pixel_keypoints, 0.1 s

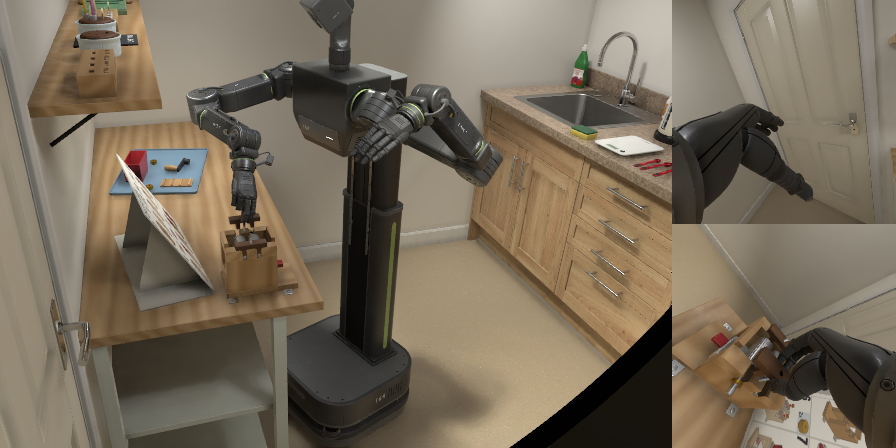R -239 -20 1606, -22 89 39, 31 45 -84, 18, tips 13 25 104, 20 56 105, 5 55 105, -8 36 47, -18 35 43. L 57 -142 1281, -62 76 22, 32 -2 95, 81, tips 13 10 103, 18 -89 104, 3 -90 105, -11 -90 102, -24 -88 86. Base. Camera 924, 2 -88 -47

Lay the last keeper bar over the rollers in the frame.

R416427505407487500410493508t502519493i499492498m500490496r500499501l500500500 L562329500 B500500500
